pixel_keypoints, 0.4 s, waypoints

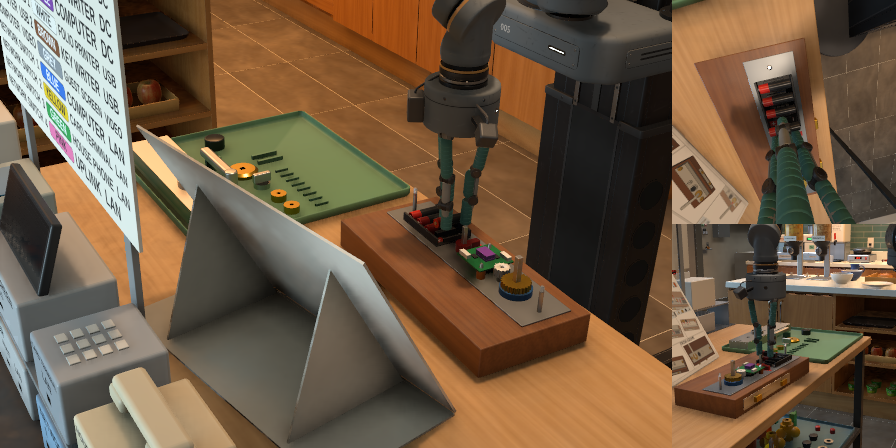R 164 -13 1371, -1 88 48, 53 -40 74, 21. Camera 1567, 1 -87 -49

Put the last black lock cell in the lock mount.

R621381505610504508619490502
